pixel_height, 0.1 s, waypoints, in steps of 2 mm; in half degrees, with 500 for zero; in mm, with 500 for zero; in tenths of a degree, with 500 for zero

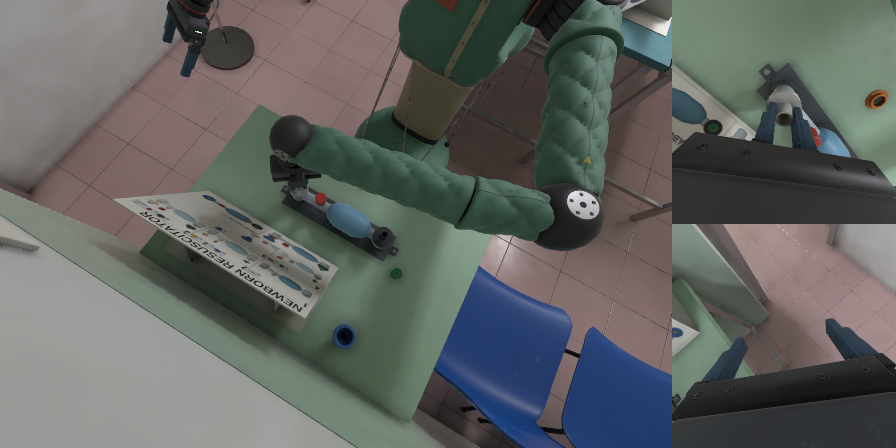R -362 650 641, -54 79 -30, -49 0 87, 110. L -51 738 332, 0 100 0, 99 0 13, 21. Base. Camera 1630, 6 95 29, 100 -6 0

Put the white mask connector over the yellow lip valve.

R176054489 L297184444500572500479 B500500500
